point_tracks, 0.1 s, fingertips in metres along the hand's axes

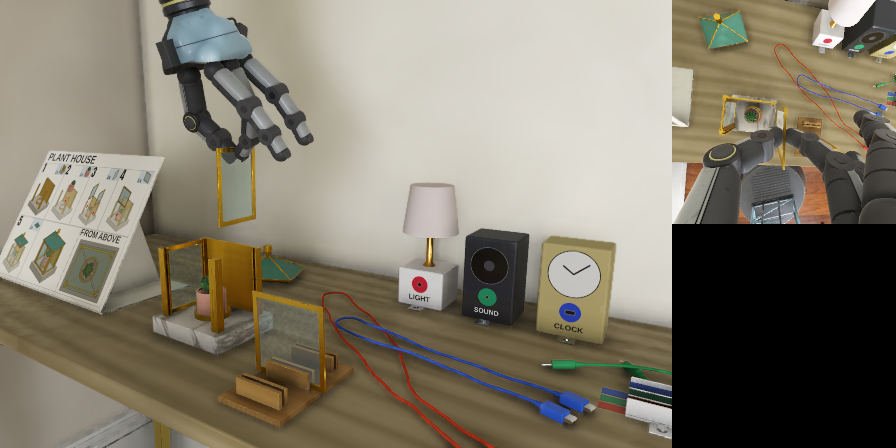R -140 -108 696, 25 89 38, 85 -2 -52, 0, tips 0 -11 175, 30 95 176, 0 9 177, -30 97 176. Camera 318, 0 -98 -19
0: (203.3, 57.0, 0.651)
1: (228.4, 145.9, 0.701)
2: (239.2, 144.4, 0.691)
3 thumb: (0.000, -0.011, 0.175)
4 index: (0.030, 0.095, 0.176)
5 middle: (0.000, 0.009, 0.177)
6 ring: (-0.030, 0.097, 0.176)

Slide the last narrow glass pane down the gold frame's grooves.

0: (201.0, 70.0, 0.664)
1: (226.7, 156.4, 0.713)
2: (236.8, 155.2, 0.702)
3 thumb: (0.000, 0.001, 0.170)
5 middle: (0.000, -0.010, 0.168)
